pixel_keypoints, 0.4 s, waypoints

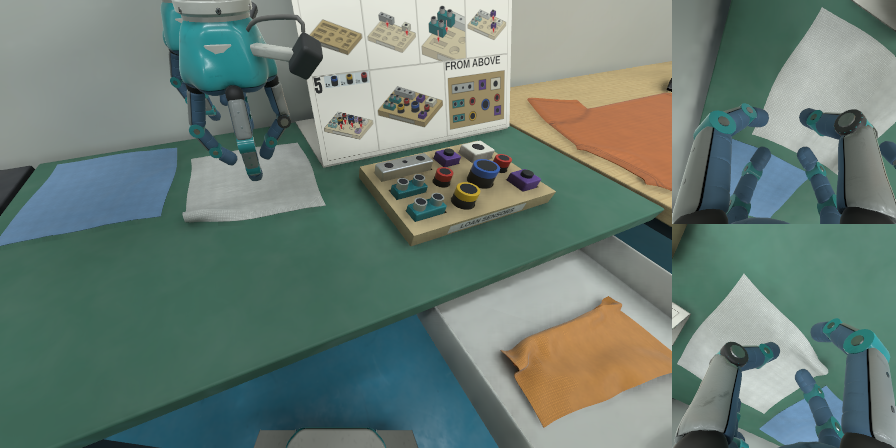R -100 -86 306, 0 70 72, -96 21 -20, 26, tips 0 -15 123, 40 0 123, 0 24 123, -75 0 122. L -185 -189 408, 0 69 72, 100 -3 3, 42, tips 0 28 123, 27 0 123, 0 -27 123, -27 0 123. Base. Head 0 46. Camera 1037, 0 -70 -72

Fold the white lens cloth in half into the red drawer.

R364206511423388505380394513i501500500m500500501r500500500 L365173517415317521372321506t500500499i500500500m500499500r499500500 B500500500 E500500
